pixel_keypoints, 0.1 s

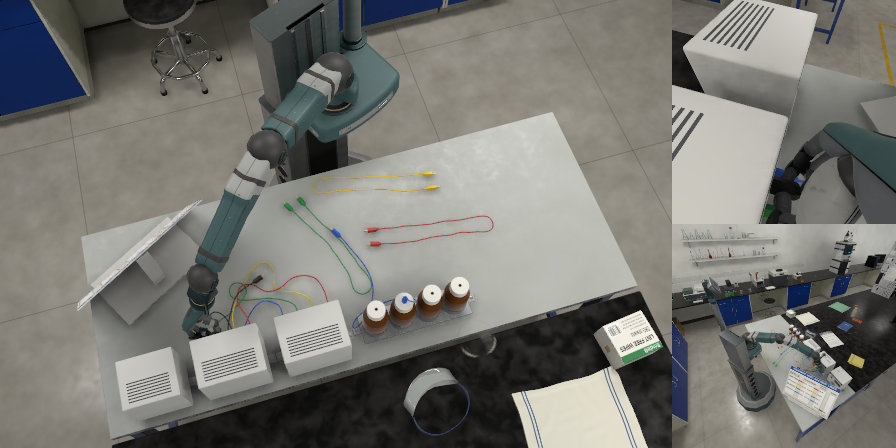R -336 311 1900, 46 66 59, -88 27 39, 1, tips 16 35 105, 19 57 107, 7 45 63. Base. Camera 1943, -3 -41 -91

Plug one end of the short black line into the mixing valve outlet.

R351635498379672499375674497t504519489i504482489m500499500 B500500500
